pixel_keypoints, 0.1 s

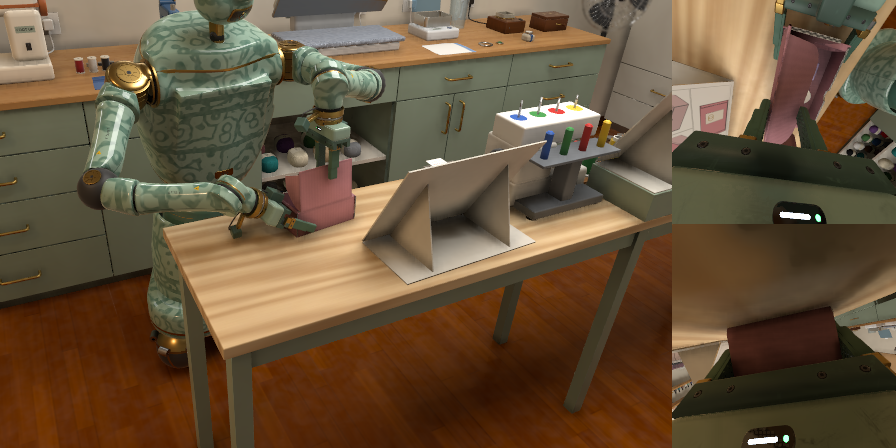R -93 -17 1430, 67 21 71, -59 -44 68, 105. L -22 -126 1381, -3 87 49, -58 -42 70, 38. Base. Camera 1515, 5 -85 -52

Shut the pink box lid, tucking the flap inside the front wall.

R423473501474505503448473499 L483344518479414511491422514 B500500500
